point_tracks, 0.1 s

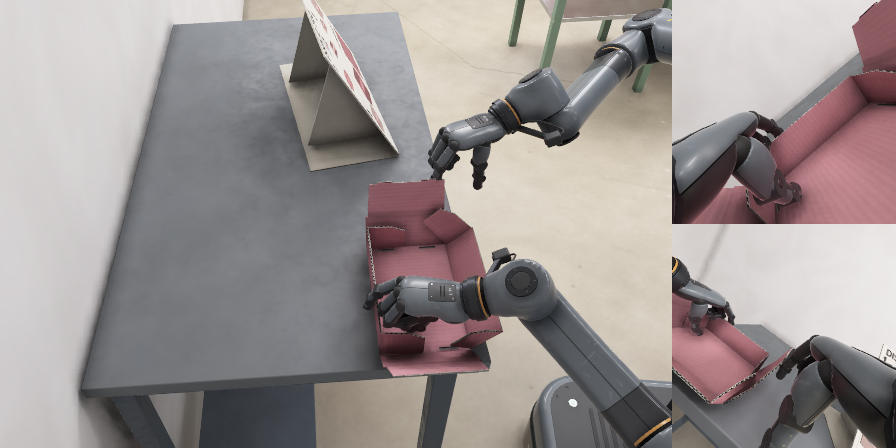R 195 -77 1093, -36 78 51, -89 -12 -45, 65, tips 15 -27 115, 25 65 125, 6 44 75, -13 40 67. L 91 150 972, -44 57 69, 89 38 25, 38, tips 15 -11 123, 27 -89 125, 6 -43 73, -13 -41 65. Base. Camera 845, -3 -69 -72
0: (476.2, 122.1, 1.031)
1: (462.8, 183.4, 1.112)
2: (424.5, 176.4, 1.074)
3: (0.015, -0.027, 0.115)
4: (0.025, 0.065, 0.125)
5: (0.006, 0.044, 0.075)
6: (-0.013, 0.040, 0.067)
10: (433.4, 278.7, 0.889)
11: (407.8, 323.4, 0.979)
12: (376.0, 310.8, 0.965)
13: (0.015, -0.011, 0.123)
14: (0.027, -0.089, 0.125)
15: (0.006, -0.043, 0.073)
16: (-0.013, -0.041, 0.065)
base: (0.000, 0.000, 0.000)

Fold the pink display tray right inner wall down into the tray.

0: (486.7, 139.6, 0.995)
1: (465.7, 198.8, 1.080)
2: (427.9, 189.8, 1.039)
10: (431.1, 284.7, 0.899)
11: (407.6, 329.3, 0.989)
12: (372.3, 315.4, 0.973)
13: (0.016, -0.003, 0.124)
14: (0.027, -0.088, 0.125)
15: (0.006, -0.043, 0.074)
